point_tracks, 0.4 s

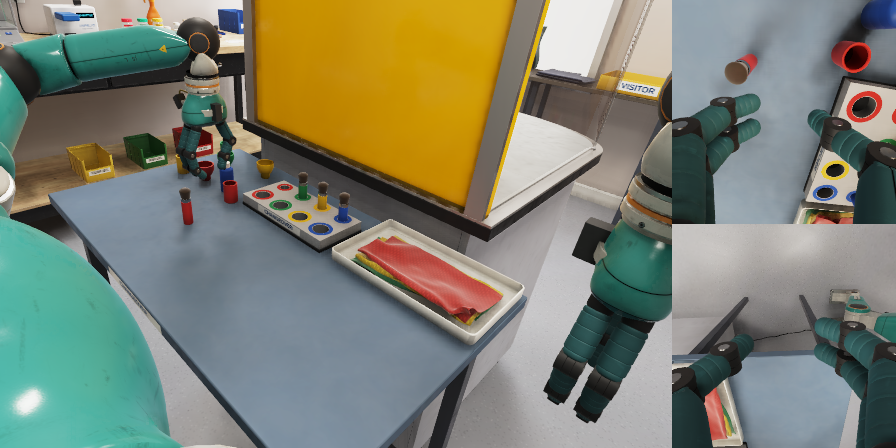R 216 129 366, -7 86 50, -70 31 -65, 49, tips 0 -34 145, 12 33 147, -12 33 147. L -253 -116 855, -6 86 50, 62 -36 70, 38, tips 0 28 145, 12 -27 147, -12 -27 147. Base. Camera 470, 7 -86 -50
0: (648.4, 257.7, 0.306)
1: (598.7, 352.2, 0.388)
2: (573.1, 396.0, 0.343)
3: (0.000, -0.034, 0.145)
4: (0.012, 0.033, 0.147)
5: (-0.012, 0.033, 0.147)
10: (203.6, 105.4, 0.795)
11: (220.8, 161.4, 0.876)
12: (196.8, 169.2, 0.835)
13: (0.000, 0.028, 0.145)
14: (0.012, -0.027, 0.147)
15: (-0.012, -0.027, 0.147)
base: (0.000, 0.000, 0.000)

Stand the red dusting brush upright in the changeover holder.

0: (647.9, 257.4, 0.306)
1: (598.7, 351.8, 0.389)
2: (572.8, 396.0, 0.343)
5: (-0.012, 0.034, 0.147)
10: (177.2, 116.1, 0.786)
11: (196.7, 172.0, 0.866)
12: (171.3, 180.2, 0.825)
14: (0.012, -0.026, 0.147)
